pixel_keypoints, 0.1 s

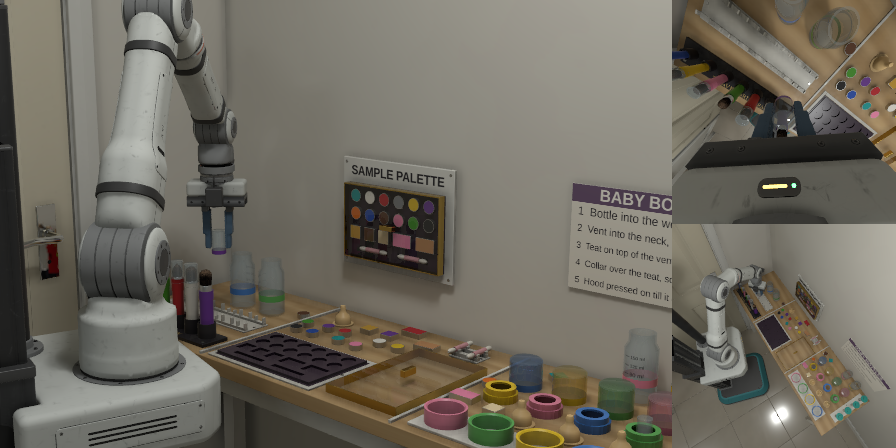R -228 34 1945, 0 98 22, 100 1 -4, 28. Base. Camera 613, 0 -98 -21

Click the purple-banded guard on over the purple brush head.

R371440471363533470384532472 B500500500
